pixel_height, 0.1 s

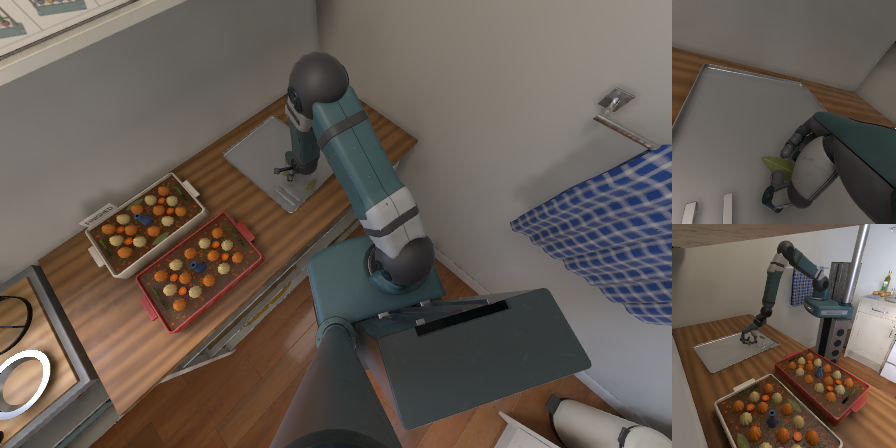R -200 790 539, -34 94 -6, -17 1 98, 15, tips 17 20 106, 19 56 108, 6 44 73. Base. Camera 790, 0 93 36, 100 0 0

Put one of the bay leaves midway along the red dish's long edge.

R287171003500500500497t500502500i500498499m500500497 B500500500
